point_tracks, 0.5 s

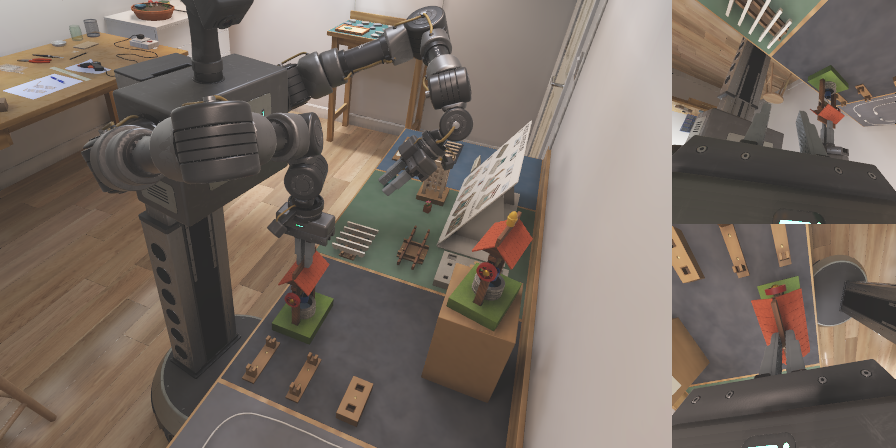R -67 76 964, -6 80 60, -92 -28 28, 7. L 120 -94 1085, -70 61 37, 12 61 -79, 36. Base. Camera 823, 6 -80 -60
0: (304.7, 212.7, 0.893)
1: (309.4, 260.7, 0.961)
2: (297.8, 256.9, 0.968)
10: (424.5, 149.8, 1.041)
11: (388.1, 190.2, 1.062)
12: (383.1, 177.4, 1.107)
base: (0.000, 0.000, 0.000)

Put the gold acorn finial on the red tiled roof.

0: (305.0, 210.3, 0.888)
1: (313.7, 260.0, 0.953)
2: (294.1, 253.6, 0.966)
10: (424.6, 149.9, 1.041)
11: (388.2, 190.2, 1.062)
12: (383.2, 177.4, 1.107)
